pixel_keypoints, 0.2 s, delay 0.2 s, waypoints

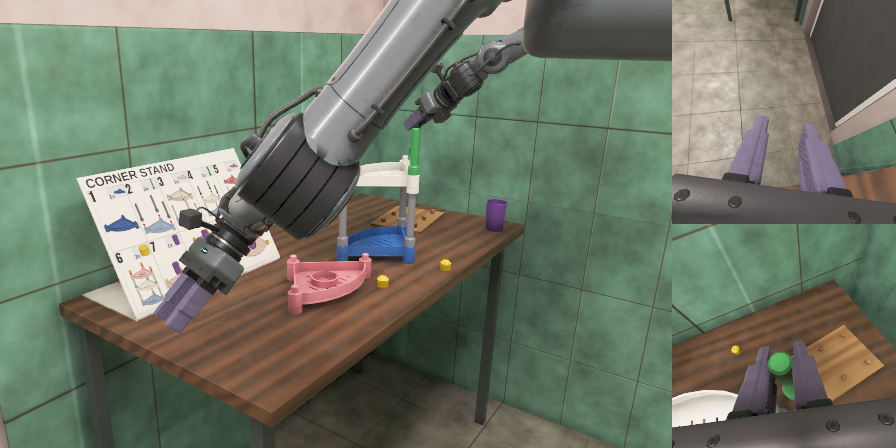R 209 -271 1510, -50 37 78, 78 -18 60, 20. L -247 140 840, -58 79 -20, -61 -25 75, 32. Base. Camera 1245, 1 -95 -31

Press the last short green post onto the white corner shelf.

R596306471564344476570343469 L385541499329627500341647500 B500500500
